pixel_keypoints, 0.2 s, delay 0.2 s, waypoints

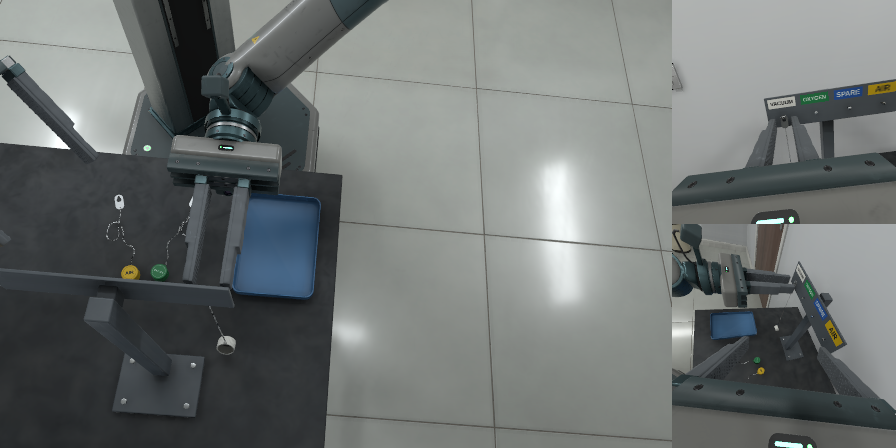R -331 -36 632, 54 70 46, -43 71 -56, 128. L -142 58 623, -6 91 -41, -100 -9 -4, 28. Camera 870, 8 -42 -91

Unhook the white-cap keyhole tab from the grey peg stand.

R129324499253389499159521499 L388446492349587492393593492
